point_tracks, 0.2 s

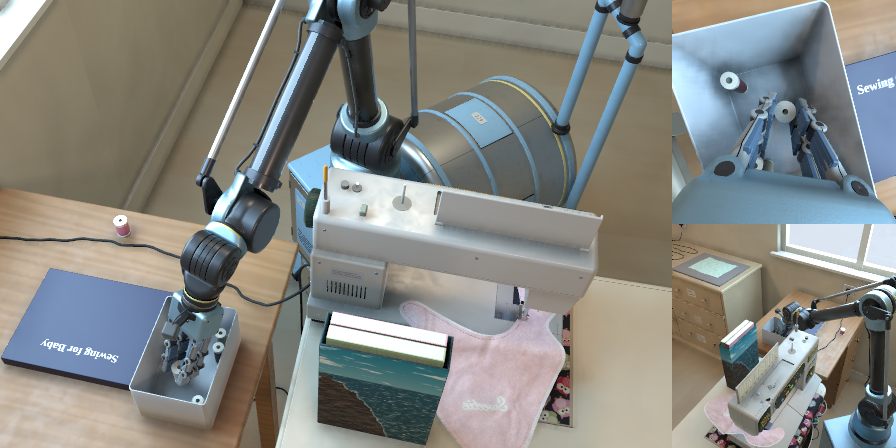R -286 263 1393, -30 81 51, -76 -52 39, 27. Camera 1301, 3 -62 -78
0: (194.0, 316.0, 1.333)
1: (189.7, 371.7, 1.384)
2: (172.6, 356.7, 1.403)

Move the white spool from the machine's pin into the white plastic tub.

0: (194.4, 318.1, 1.338)
1: (187.9, 371.5, 1.393)
2: (175.4, 360.4, 1.406)
